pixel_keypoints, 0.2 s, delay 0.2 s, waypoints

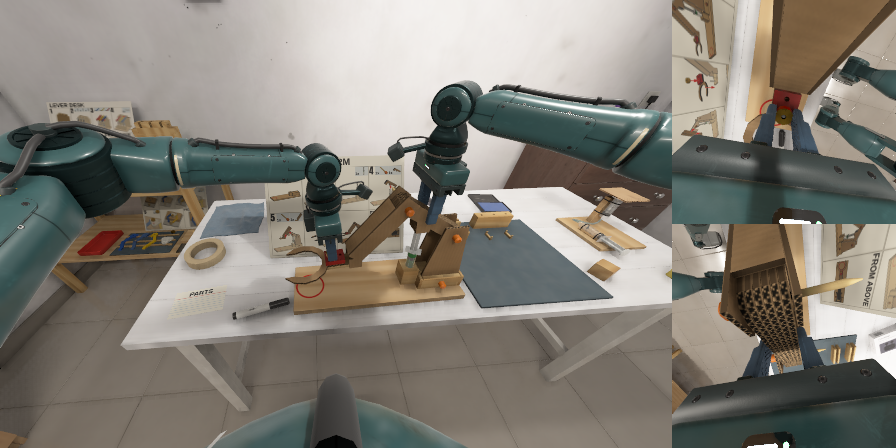R 195 -25 483, 2 79 62, -15 -61 78, 35. L -10 61 513, 9 78 62, 12 61 -78, 22. Base. Head 0 38. Camera 516, 0 -79 -62

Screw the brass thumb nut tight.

R604401498591485529587477472 L487475504493544521496535486 B500500500
